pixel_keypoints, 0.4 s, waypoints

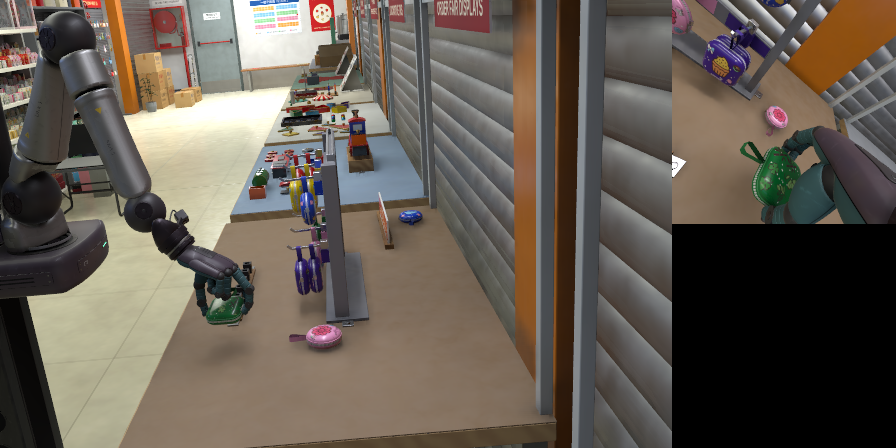R -214 162 1295, 14 96 23, 98 -10 -15, 65, tips 15 7 125, 24 87 126, 7 87 126, -10 43 56, -22 42 51. Base. Camera 617, -9 -95 -30

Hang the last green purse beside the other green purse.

R382509565397572598420575577t501524498i500489499m500486498r500500500l500500500 B500500500
